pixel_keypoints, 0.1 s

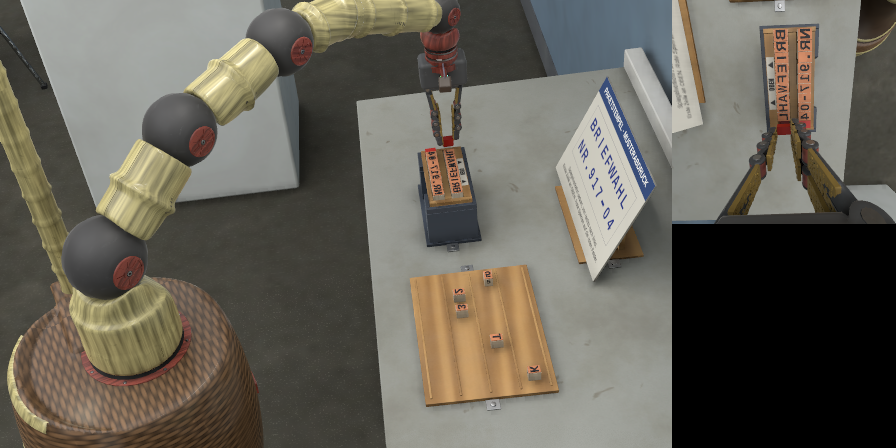R 230 -193 2099, 13 75 64, -99 13 5, 21. Camera 1385, -13 -75 -64

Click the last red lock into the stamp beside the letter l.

R605293503617364503600367502
